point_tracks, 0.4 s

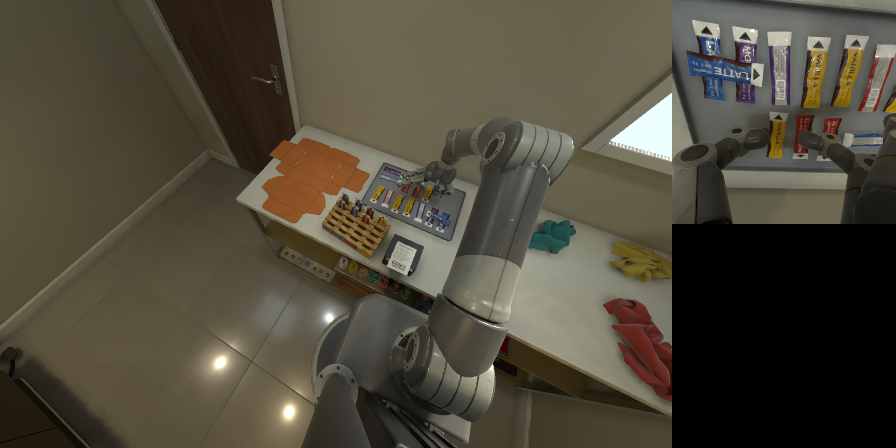R 407 -142 990, -1 46 89, -89 -41 20, 35, tips 0 -30 158, 30 124 157, 0 28 160, -30 123 158. Base. Camera 1658, 0 -50 -87
0: (438.5, 172.9, 0.884)
1: (433.1, 193.2, 0.985)
2: (421.1, 188.5, 0.996)
3: (0.000, -0.030, 0.158)
4: (0.030, 0.124, 0.157)
5: (0.000, 0.028, 0.160)
6: (-0.030, 0.123, 0.158)
base: (0.000, 0.000, 0.000)

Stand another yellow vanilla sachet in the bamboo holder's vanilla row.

0: (438.0, 177.9, 0.918)
1: (431.7, 197.6, 1.018)
2: (420.5, 192.1, 1.029)
5: (0.000, 0.027, 0.160)
6: (-0.030, 0.125, 0.157)
